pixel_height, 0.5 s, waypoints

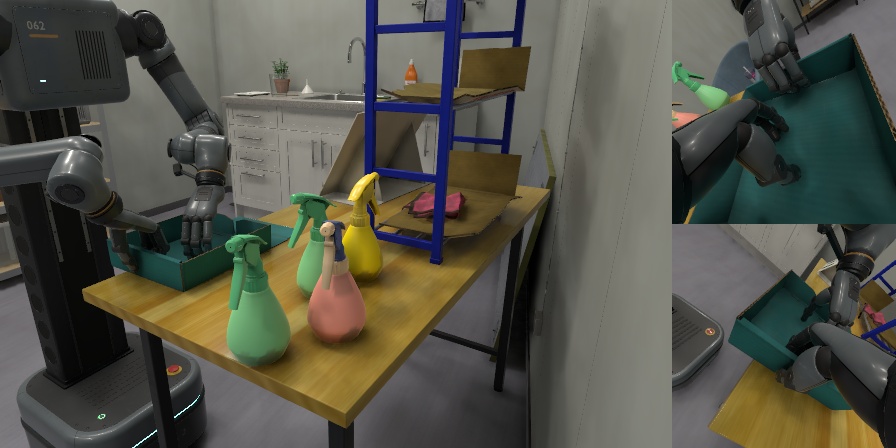R -400 387 852, -4 100 -3, 55 5 84, 7, tips 17 43 122, 25 66 124, 6 66 123, -14 67 120. L -301 394 957, 0 100 0, 6 0 100, 52, tips 17 -12 123, 27 -83 124, 6 -78 124, -16 -82 121. Base. Camera 413, 0 34 94, 100 1 0

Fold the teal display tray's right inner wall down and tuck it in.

R139263026503500499540t500470500i501517501m500518501r499516501 L202254000502500500499t500498500i500501500m500497500r500500500 B500500500
